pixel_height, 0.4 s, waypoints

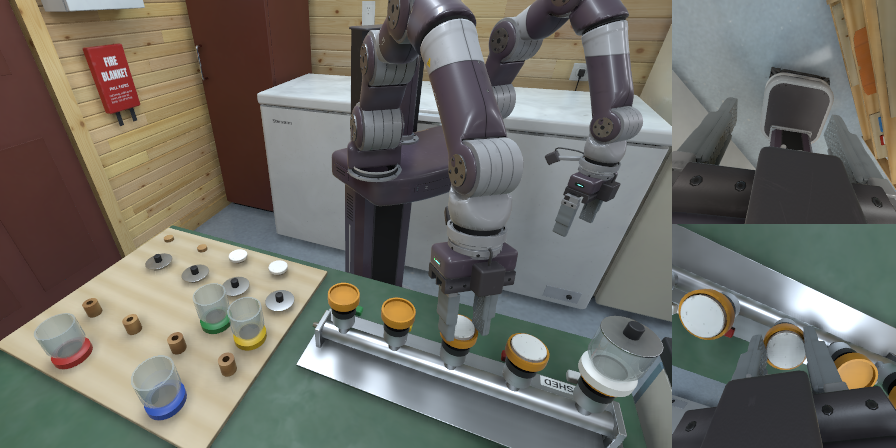R 172 389 337, 2 98 -18, -98 -2 -19, 41. L 534 442 675, 0 100 0, -86 0 -51, 94. Base. Camera 537, -1 54 84, 100 2 0

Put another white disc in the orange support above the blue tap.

R463324148500500500520 L574221095500500500500 B500500500
